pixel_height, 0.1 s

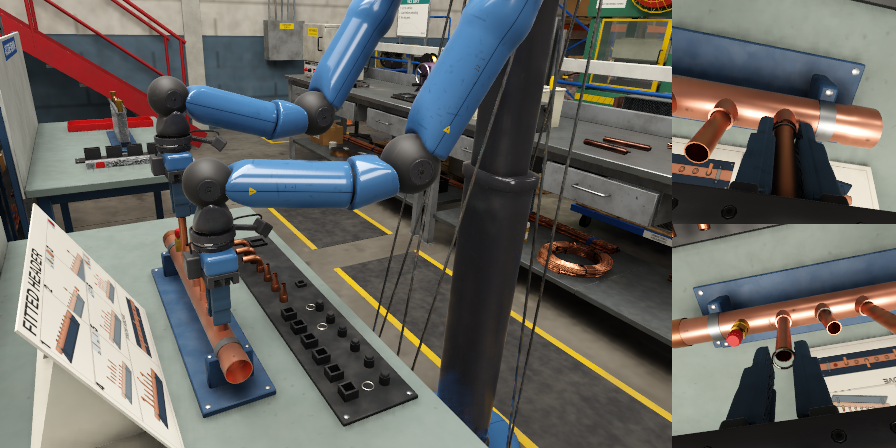R -309 358 928, 0 100 0, 47 0 -88, 20. L -183 446 684, 0 100 0, 46 0 -89, 20. Base. Camera 555, 1 38 92, 100 -2 0

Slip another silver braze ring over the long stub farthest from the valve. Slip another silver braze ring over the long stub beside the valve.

R180208197500500500480 L218313107500500500480 B500500500
